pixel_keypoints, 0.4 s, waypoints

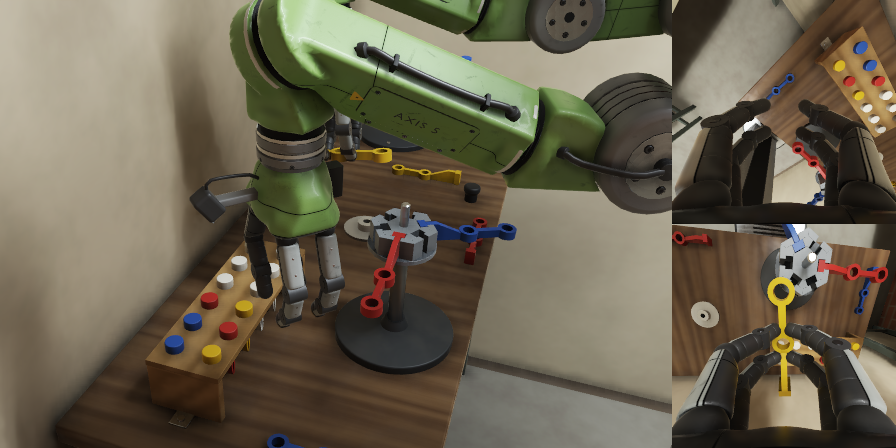R 3 -99 902, 8 91 41, -23 42 -88, 2, tips 18 -10 146, 18 8 146, -18 8 146, -18 -10 146. L -43 69 668, -3 85 53, -46 -48 75, 30, tips 18 23 146, 18 -23 147, -18 -23 147, -18 23 147. Base. Camera 647, 3 -85 -52

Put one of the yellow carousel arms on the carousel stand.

R598297405598446394591450401t500516492i500477488m500478489r500521489 L456443500446584497465623502t500500500i500500499m500500499r500500499 B500500500
